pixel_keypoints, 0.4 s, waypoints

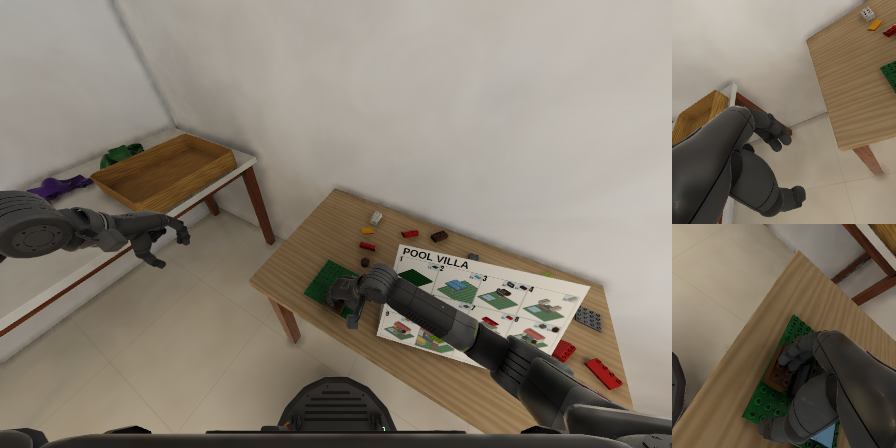R 25 256 689, 11 72 69, -85 -29 44, 66, tips 15 5 125, 24 86 125, 7 87 124, -10 40 66, -22 39 59. L -372 61 506, 1 68 74, -26 71 -65, 50, tips 15 -14 124, 24 -79 125, 7 -80 125, -10 -40 66, -22 -39 60. Base. Head 0 47. Camera 725, 0 -68 -73

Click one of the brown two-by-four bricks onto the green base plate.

R503596518521637509495617517t500500500i500504501m500504502r500500500l500500499 L301482501325556506346522497t500500500i500500500m500500500r500500500l500501500 B500500500
